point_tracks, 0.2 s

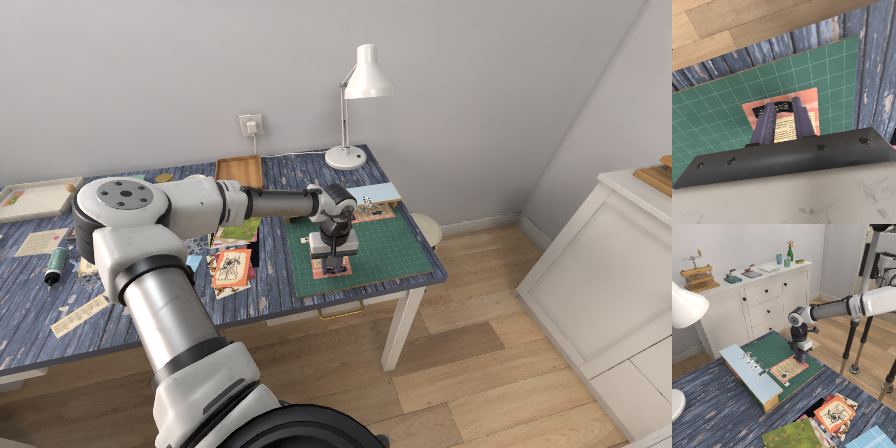R -13 117 750, -7 72 69, -98 8 -18, 24. Camera 1381, 0 -72 -70
0: (333.1, 236.2, 0.668)
1: (338.2, 266.9, 0.754)
2: (321.9, 268.7, 0.746)

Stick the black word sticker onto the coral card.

0: (332.8, 237.6, 0.671)
1: (338.1, 268.0, 0.758)
2: (321.5, 269.8, 0.750)
